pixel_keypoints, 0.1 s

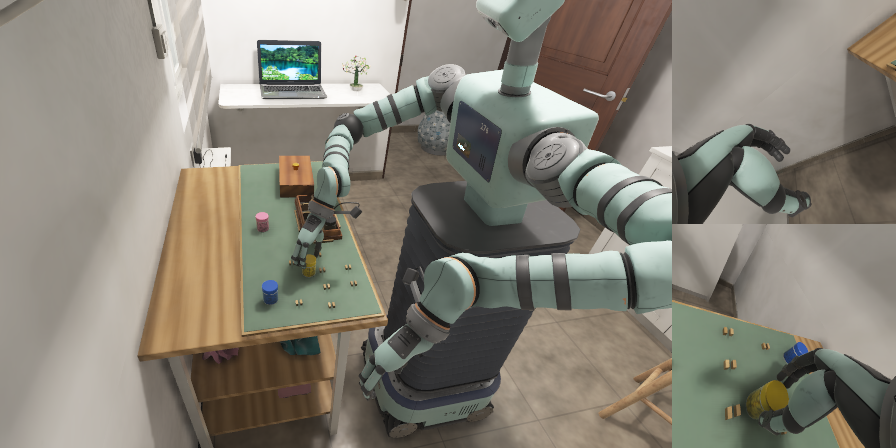R -68 87 931, -6 80 60, -61 44 -65, 41, tips 13 12 105, 20 66 106, 5 66 106. L 77 249 591, -6 79 61, 79 -33 51, 50, tips 12 -8 104, 20 -70 105, 5 -70 105. Base. Camera 695, 6 -80 -60

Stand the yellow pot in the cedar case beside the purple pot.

R474495502479544499465559505t500503500i500494500m500494500 L559660500563709502529748498t500500500i500500500m500499500 B500500500
